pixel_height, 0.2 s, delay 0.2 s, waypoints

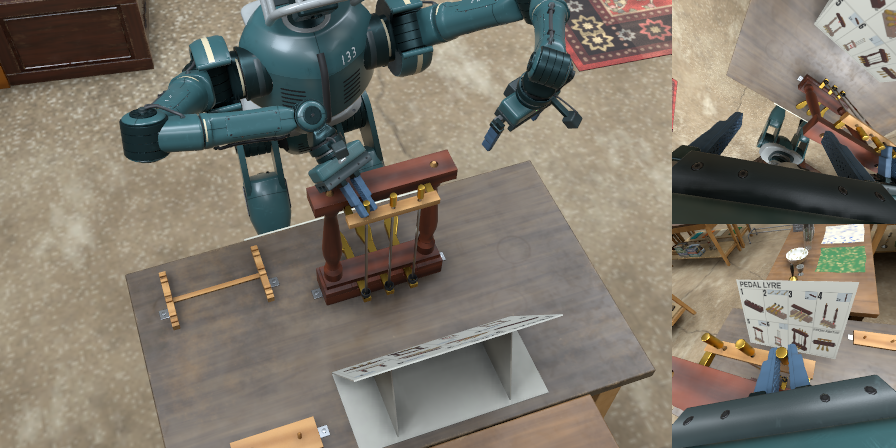R 28 1377 1014, 52 64 -56, -74 0 -68, 13. L 306 1286 1131, -16 97 20, -79 0 -62, 110. Base. Camera 1750, -2 82 58, 100 2 0

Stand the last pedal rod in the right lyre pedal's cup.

R365207372500500501487 L510127464500499500500 B500501500
